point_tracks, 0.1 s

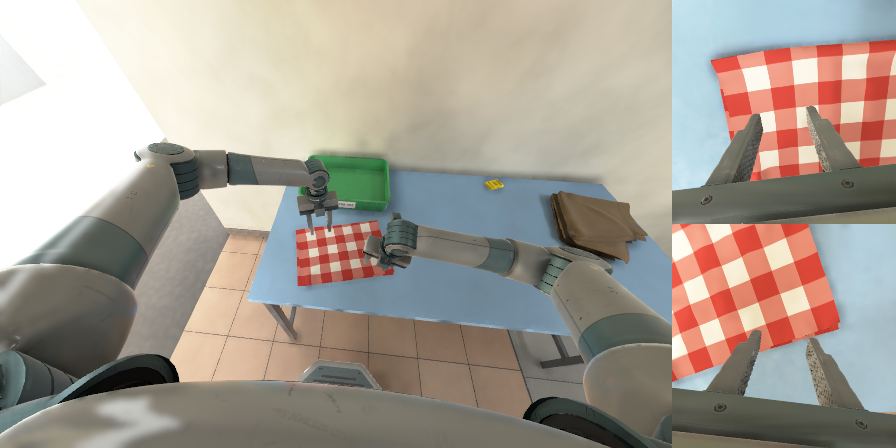R 135 134 765, -7 40 92, 94 34 -8, 57. L -59 20 847, 1 63 77, 98 -17 13, 55. Base. Head 5 52. Camera 780, 0 -61 -79
0: (384.0, 252.7, 0.655)
1: (363.8, 258.4, 0.768)
2: (385.1, 266.4, 0.762)
10: (317.3, 206.4, 0.754)
11: (329.2, 226.6, 0.852)
12: (309.7, 230.1, 0.842)
base: (0.000, 0.000, 0.000)
head: (0.089, 0.909)

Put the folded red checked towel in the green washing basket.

0: (375.5, 250.3, 0.659)
1: (357.2, 259.8, 0.768)
2: (379.3, 264.3, 0.764)
10: (321.5, 200.3, 0.771)
11: (332.9, 221.1, 0.868)
12: (313.8, 224.6, 0.858)
